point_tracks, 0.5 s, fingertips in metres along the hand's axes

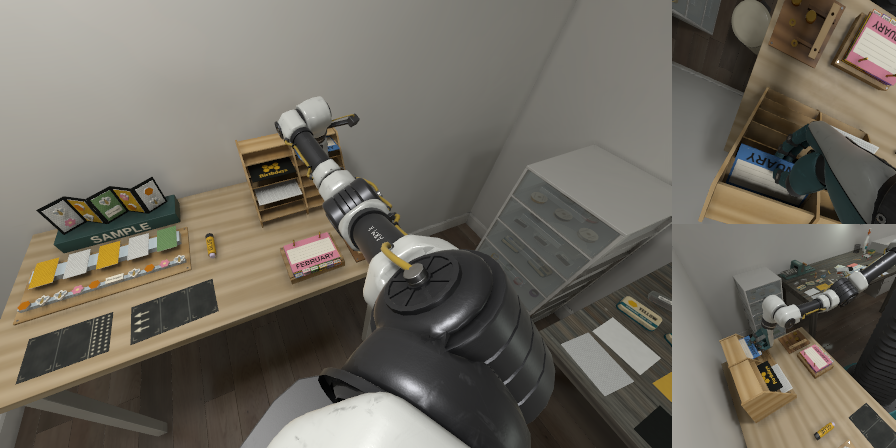R -55 -235 914, -13 -33 93, 7 94 34, 7, tips 15 35 124, 24 58 126, 6 58 126, -10 40 66, -21 39 60. Base. Head -55 48. Camera 710, 0 -67 -74
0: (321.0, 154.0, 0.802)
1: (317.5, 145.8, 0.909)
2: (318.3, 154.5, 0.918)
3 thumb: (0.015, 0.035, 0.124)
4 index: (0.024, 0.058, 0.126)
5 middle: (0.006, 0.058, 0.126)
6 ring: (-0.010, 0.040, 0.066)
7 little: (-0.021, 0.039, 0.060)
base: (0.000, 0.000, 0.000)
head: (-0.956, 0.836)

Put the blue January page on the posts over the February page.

0: (322.2, 154.1, 0.794)
1: (318.6, 146.4, 0.901)
2: (319.2, 152.8, 0.909)
3 thumb: (0.016, 0.043, 0.123)
4 index: (0.023, 0.051, 0.125)
5 middle: (0.006, 0.050, 0.125)
6 ring: (-0.010, 0.040, 0.065)
